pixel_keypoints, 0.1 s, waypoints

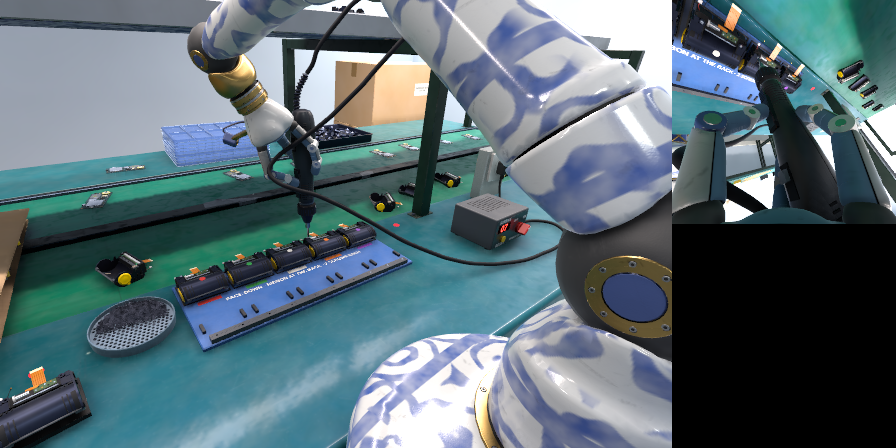R -64 -102 693, 49 66 57, 57 -74 36, 33, tips 0 -27 145, 19 13 148, -21 10 148. Base. Camera 399, 3 -90 -44

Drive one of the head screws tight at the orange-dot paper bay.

R430345504461432507473412500t500524489i462477471m540480470 B501500500
